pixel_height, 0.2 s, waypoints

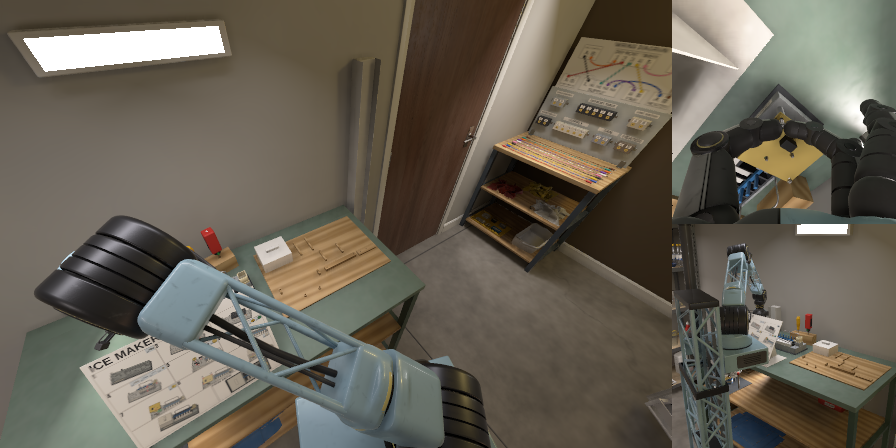R -604 825 357, -13 99 2, -95 -13 28, 1, tips 0 -14 158, 30 105 171, 0 10 161, -30 105 171. Base. Camera 928, 0 69 73, 100 0 0

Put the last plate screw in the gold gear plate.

R148333101500500500499t500503499i500500500m500496498r500500500 B500500500
